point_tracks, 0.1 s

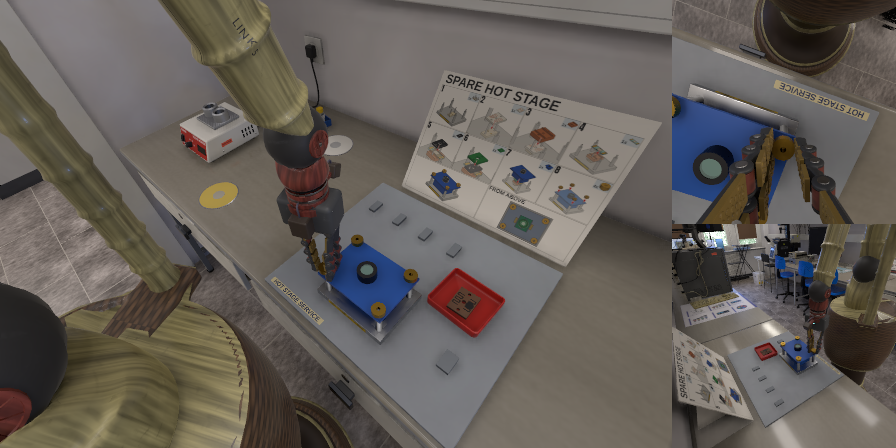R -23 76 623, 10 68 73, -92 -21 33, 22. Base. Camera 615, -10 -68 -73
0: (313.2, 219.4, 0.536)
1: (333.0, 265.8, 0.616)
2: (312.8, 260.2, 0.630)
base: (0.000, 0.000, 0.000)

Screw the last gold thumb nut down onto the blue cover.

0: (313.5, 220.1, 0.537)
1: (337.0, 267.2, 0.615)
2: (309.3, 260.1, 0.633)
